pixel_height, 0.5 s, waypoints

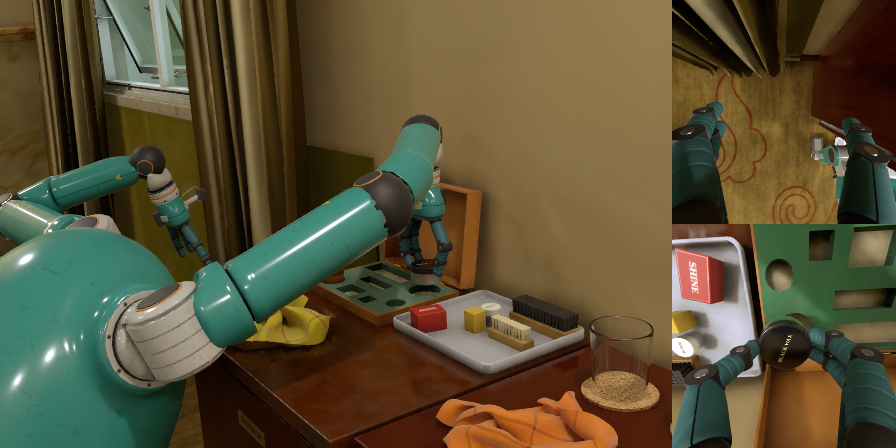R 132 441 1324, 0 100 0, -52 0 86, 50, tips 0 -34 145, 12 33 146, -12 33 146. L -339 479 1594, 29 94 17, 51 0 -86, 126, tips 0 75 145, 12 -74 147, -12 -74 147. Base. Camera 520, -2 26 97, 100 7 0

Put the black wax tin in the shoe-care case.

R423269062500500500485t500514497i500489498m500488498 L196255042 B500500500
